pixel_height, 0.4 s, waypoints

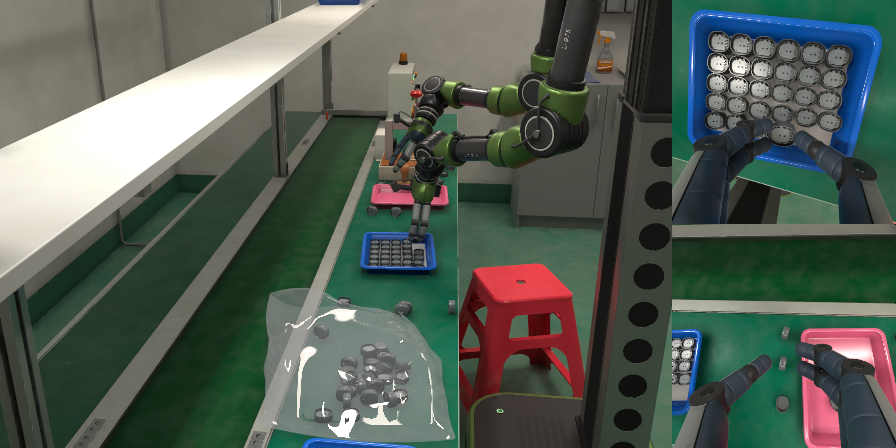R 163 597 2020, -52 85 1, 2 0 100, 26, tips 0 -22 145, 12 21 147, -12 21 147. L 189 692 1730, -16 98 -11, 2 12 99, 23, tips 0 20 145, 12 -20 146, -12 -20 146. Base. Camera 749, -1 36 93, 100 2 0

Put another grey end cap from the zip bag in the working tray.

R396164151500500500501t500500500i500500500m500500500 L417230053480510480486t500494498i500507498m500505498 B500500500
